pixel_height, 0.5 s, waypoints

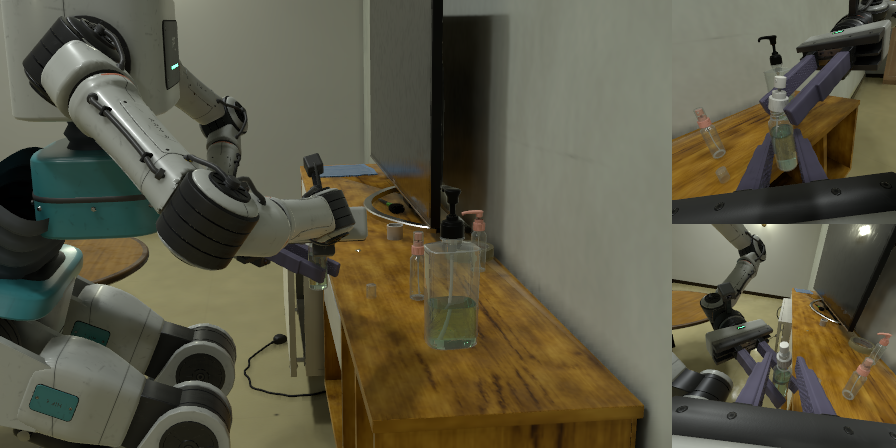R -37 345 1370, -8 35 93, 100 0 9, 38. L -25 405 1369, 79 26 -55, -57 0 -82, 31. Camera 485, 0 23 97, 100 2 0

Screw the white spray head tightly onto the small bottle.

R315232144442499495500 L324270079500500500470
